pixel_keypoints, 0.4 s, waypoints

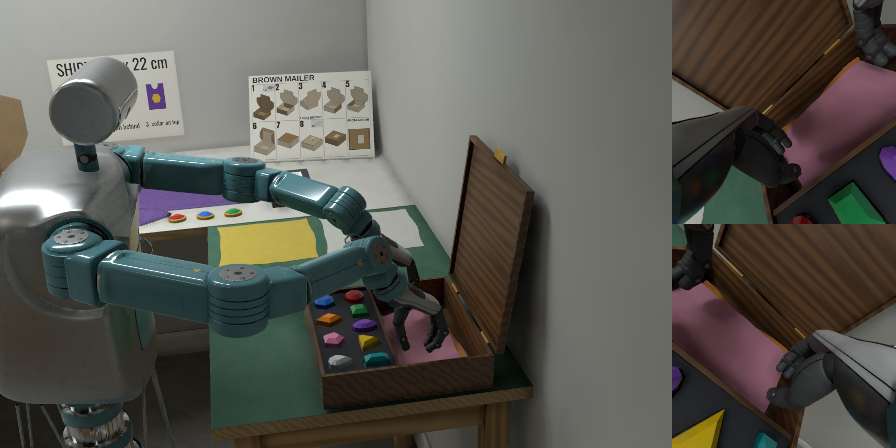R 153 224 1491, -1 92 40, 99 -6 15, 27, tips 15 26 124, 21 68 125, 4 68 125. L 122 147 1665, -1 92 40, -99 6 -14, 27, tips 15 -26 124, 21 -68 125, 4 -68 125. Base. Camera 899, -5 -91 -41

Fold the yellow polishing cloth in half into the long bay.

R585566490566653490597650491t500494500i500505500m500505500 L561501491545582491571578492t500506500i500495500m500495500 B500500500
